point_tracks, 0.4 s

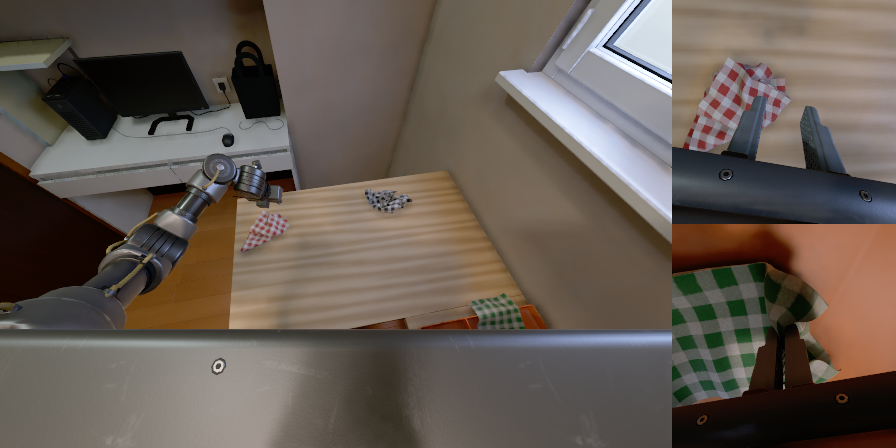R 579 433 688, 2 52 86, 19 84 -51, 4. L -230 -85 819, 2 14 99, 100 6 -3, 33. Base. Head 0 58. Camera 844, 0 -53 -85
0: (556.1, 364.9, 0.585)
1: (521.3, 359.5, 0.694)
2: (526.2, 368.6, 0.682)
10: (260.5, 190.5, 0.700)
11: (279.2, 200.2, 0.818)
12: (264.8, 199.5, 0.820)
base: (0.000, 0.000, 0.000)
head: (0.000, 1.014)

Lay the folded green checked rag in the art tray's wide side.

0: (556.6, 369.6, 0.588)
1: (521.5, 363.8, 0.696)
2: (526.6, 373.3, 0.683)
10: (260.5, 190.5, 0.700)
11: (279.2, 200.2, 0.818)
12: (264.8, 199.5, 0.819)
